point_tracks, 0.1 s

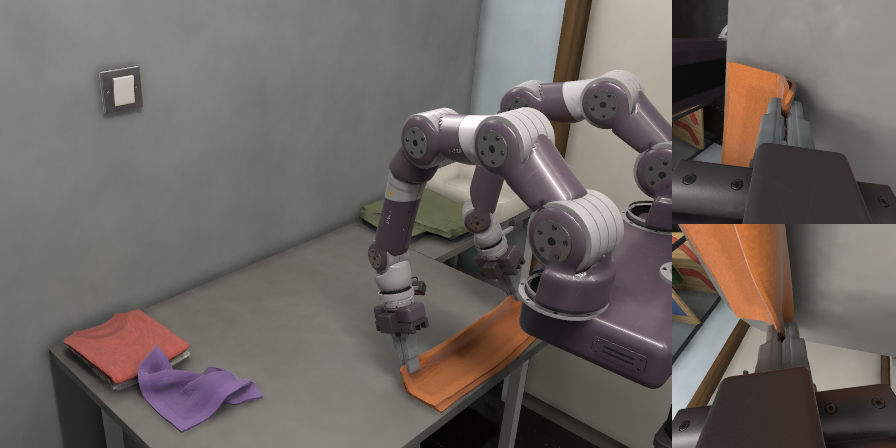R 413 160 1628, 47 80 37, -68 5 73, 5. L 143 275 1378, 19 98 11, -68 5 73, 7. Base. Camera 1667, 2 -90 -43
0: (494.4, 251.6, 1.583)
1: (519.0, 292.5, 1.618)
2: (509.7, 292.3, 1.637)
10: (397.3, 304.6, 1.365)
11: (403.2, 363.1, 1.388)
12: (413.6, 364.5, 1.368)
base: (0.000, 0.000, 0.000)

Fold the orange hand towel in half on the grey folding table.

0: (498.9, 248.9, 1.572)
1: (522.3, 290.2, 1.610)
2: (514.8, 289.9, 1.625)
10: (402.1, 301.2, 1.353)
11: (406.5, 360.2, 1.378)
12: (417.5, 361.8, 1.358)
